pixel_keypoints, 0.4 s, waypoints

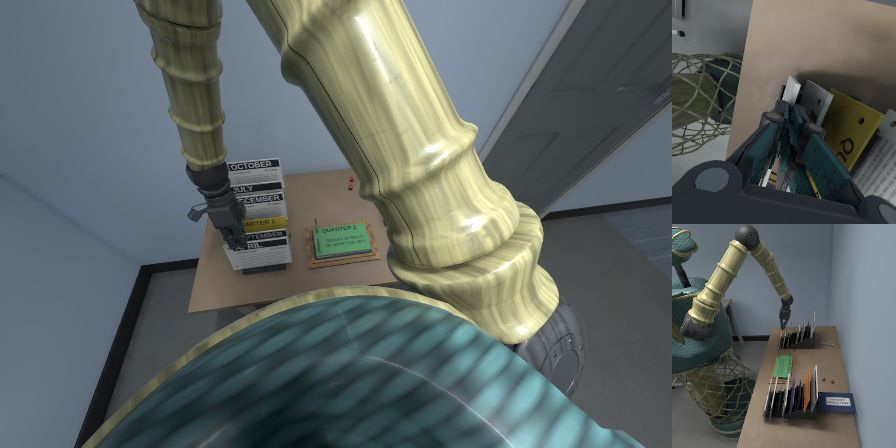R -291 53 689, 3 77 64, -15 -63 76, 4. Base. Head -30 54. Camera 1476, 0 -59 -81

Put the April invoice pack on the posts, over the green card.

R390432418404493429404488420 B500500500
